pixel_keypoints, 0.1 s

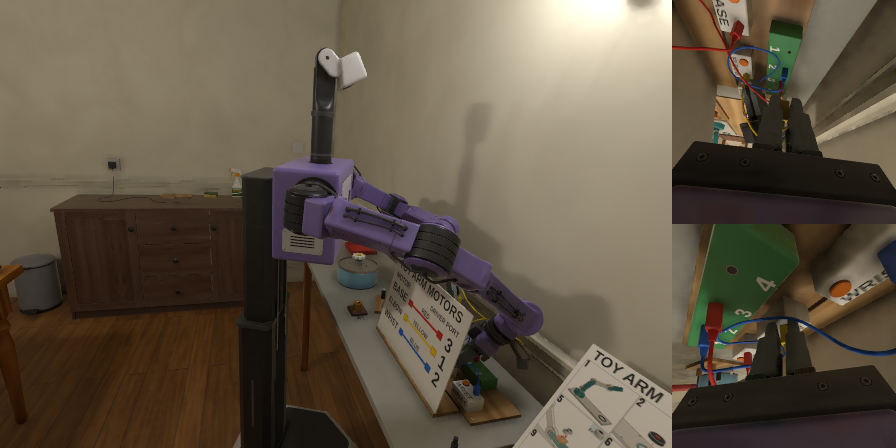R 328 361 959, -53 68 50, -50 22 -84, 11. L 361 217 1075, 10 95 -30, 97 -2 26, 11. Base. Camera 1442, 6 -96 -28

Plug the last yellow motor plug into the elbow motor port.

R654667503621700498620706507 L611548500622606499616607501 B500500500
